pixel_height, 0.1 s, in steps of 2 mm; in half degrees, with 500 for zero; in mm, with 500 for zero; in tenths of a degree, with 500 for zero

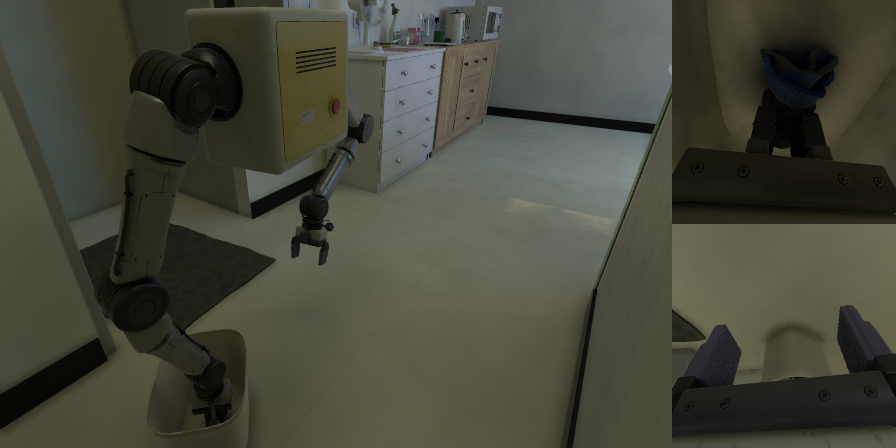R -97 704 1090, -12 96 -26, 90 -1 -44, 94. L -324 923 659, 0 100 0, -98 0 -19, 17. Base. Camera 966, 0 47 88, 100 1 0

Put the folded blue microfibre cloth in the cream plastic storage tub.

R308256131 L216414021500499500492 B500500500
